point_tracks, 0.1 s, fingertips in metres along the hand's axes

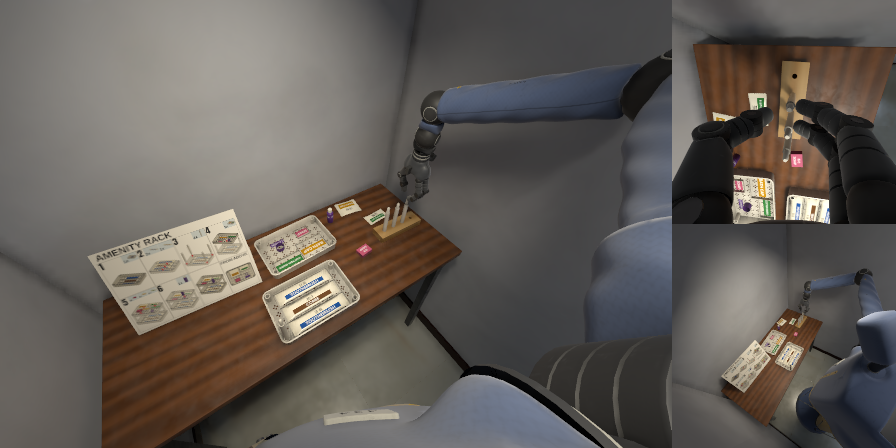R 295 -131 1022, 1 57 82, 51 71 -50, 27, tips 0 -26 176, 15 24 178, -15 24 178. Base. Head -15 47. Camera 864, 0 -68 -73
0: (415.4, 168.4, 0.924)
1: (404.2, 186.8, 1.034)
2: (411.8, 194.3, 1.010)
3 thumb: (0.000, -0.026, 0.176)
4 index: (0.015, 0.024, 0.178)
5 middle: (-0.015, 0.024, 0.178)
base: (0.000, 0.000, 0.000)
head: (-0.269, 0.813)

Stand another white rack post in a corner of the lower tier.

0: (412.4, 171.6, 0.956)
1: (402.2, 192.5, 1.058)
2: (409.9, 198.9, 1.031)
head: (-0.268, 0.814)
